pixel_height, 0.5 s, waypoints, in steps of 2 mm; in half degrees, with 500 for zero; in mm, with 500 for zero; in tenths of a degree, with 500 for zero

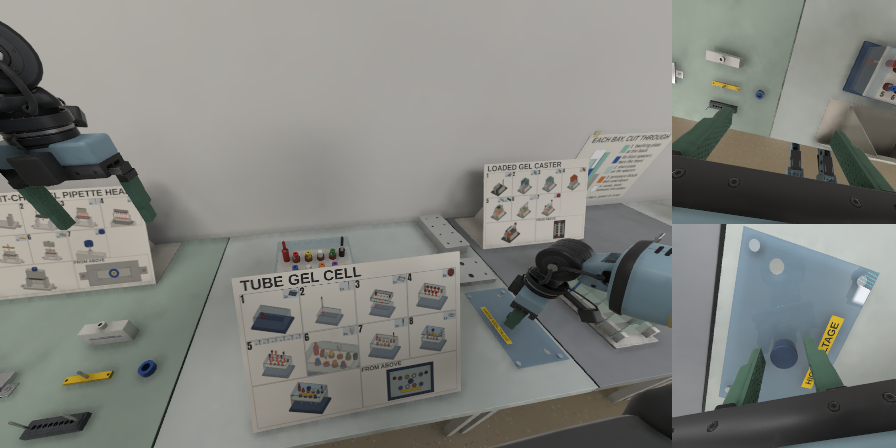R 456 532 314, 1 100 0, -79 0 -62, 45. L -367 206 293, 0 100 0, 99 0 17, 110. Base. Camera 1406, 0 60 80, 100 0 0

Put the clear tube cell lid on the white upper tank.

R514315438500500500455 L105216600 B500500500
